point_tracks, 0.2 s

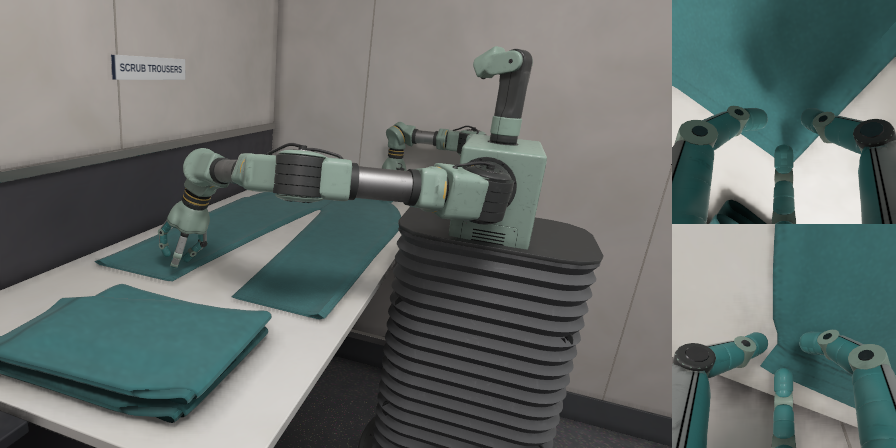R 214 -113 1920, -9 95 31, -94 -18 30, 33, tips 0 -24 147, 21 12 147, -21 12 146. L -377 78 1160, -40 83 39, 72 2 69, 34, tips 0 25 147, 21 -12 146, -21 -12 146. Base. Camera 1299, 8 -95 -31
0: (393.6, 163.9, 1.883)
1: (396.3, 195.2, 1.912)
2: (383.3, 193.0, 1.928)
3: (0.000, -0.024, 0.147)
4: (0.021, 0.012, 0.147)
5: (-0.021, 0.012, 0.146)
10: (189.8, 213.6, 1.113)
11: (186.0, 255.8, 1.178)
12: (164.5, 256.4, 1.141)
13: (0.000, 0.025, 0.147)
14: (0.021, -0.012, 0.146)
15: (-0.021, -0.012, 0.146)
base: (0.000, 0.000, 0.000)

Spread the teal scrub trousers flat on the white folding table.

0: (392.4, 163.8, 1.883)
1: (395.8, 195.2, 1.911)
2: (381.4, 192.7, 1.928)
3: (0.000, -0.029, 0.147)
4: (0.025, 0.014, 0.147)
5: (-0.025, 0.014, 0.146)
10: (189.2, 213.4, 1.115)
11: (186.8, 255.5, 1.183)
12: (162.6, 256.2, 1.141)
13: (0.000, 0.030, 0.147)
14: (0.026, -0.015, 0.146)
15: (-0.026, -0.015, 0.146)
